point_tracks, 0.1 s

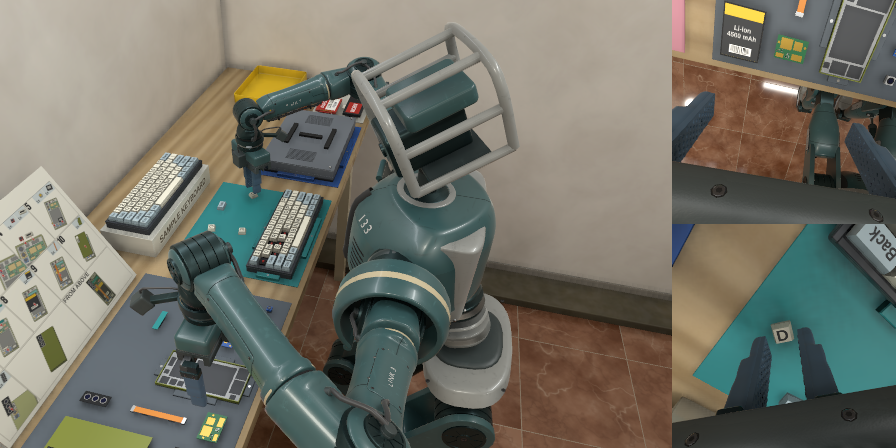R -218 -101 1446, -4 77 63, 64 51 -58, 24. L -177 206 812, -4 77 64, 22 -61 76, 110. Base. Camera 887, 4 -77 -64
0: (249.3, 145.0, 1.370)
1: (247.5, 180.6, 1.459)
2: (256.7, 188.4, 1.433)
10: (206.0, 307.8, 0.736)
11: (230.6, 329.0, 0.861)
12: (196.4, 400.4, 0.763)
base: (0.000, 0.000, 0.000)

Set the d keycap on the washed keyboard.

0: (248.8, 146.0, 1.371)
1: (247.2, 181.2, 1.461)
2: (256.3, 189.1, 1.436)
10: (206.1, 307.9, 0.736)
11: (230.7, 329.0, 0.861)
12: (196.6, 400.4, 0.763)
